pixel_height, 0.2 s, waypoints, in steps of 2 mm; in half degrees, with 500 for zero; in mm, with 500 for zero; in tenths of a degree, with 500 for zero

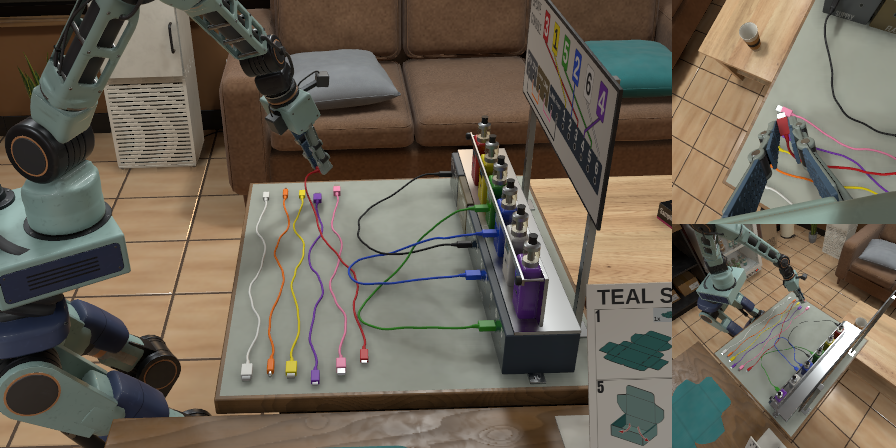R -55 755 1485, 33 90 27, 64 0 -77, 16. Base. Camera 1623, -1 52 85, 100 3 0

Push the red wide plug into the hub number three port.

R309159437500526501484 B500500500
